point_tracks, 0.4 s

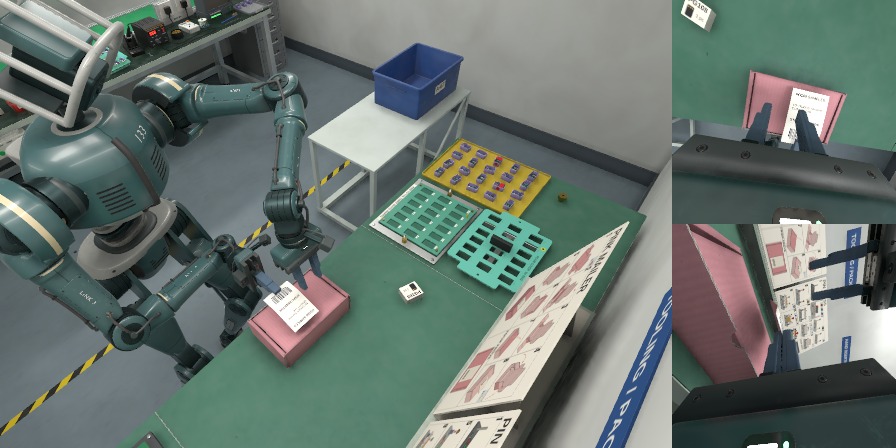R -147 161 1006, 72 46 -52, -8 -69 -72, 0. L -59 122 938, 21 75 62, -69 57 -45, 35. Base. Camera 1755, -6 -67 -74
0: (244.6, 264.3, 1.069)
1: (275.4, 291.8, 1.013)
2: (273.9, 287.0, 0.999)
10: (294.3, 238.1, 0.864)
11: (300.1, 284.4, 0.926)
12: (317.4, 269.3, 0.951)
base: (0.000, 0.000, 0.000)

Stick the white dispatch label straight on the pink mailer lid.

0: (247.0, 269.2, 1.085)
1: (277.3, 296.7, 1.029)
2: (275.8, 292.1, 1.015)
10: (286.8, 271.8, 0.862)
11: (293.8, 316.7, 0.922)
12: (311.5, 300.9, 0.946)
